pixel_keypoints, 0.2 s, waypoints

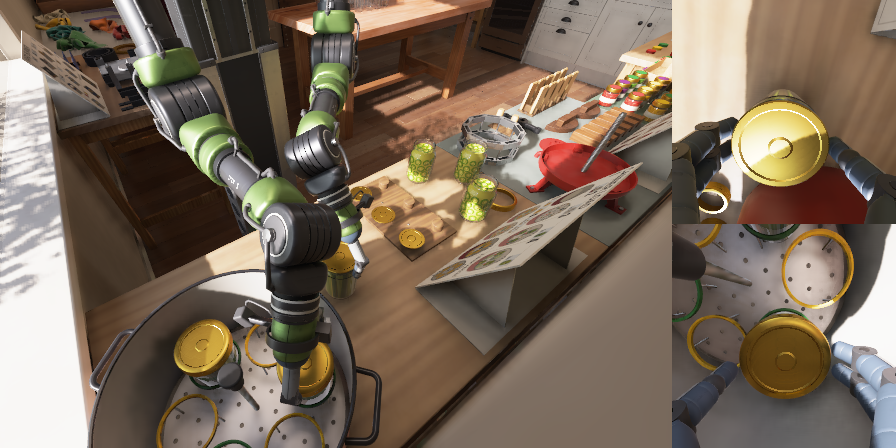R -50 214 484, 2 68 73, 16 -73 67, 88, tips 0 -53 144, 12 53 146, -12 53 146. L 11 71 649, 2 68 73, 65 55 -53, 81, tips 0 49 145, 12 -50 147, -12 -50 146. Base. Camera 641, -2 -68 -73

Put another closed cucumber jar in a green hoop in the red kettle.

R452626421452747426471631445t500496500i500501500m500501500 L505457446525550444487499462t500512500i500489500m500489500 B500500500
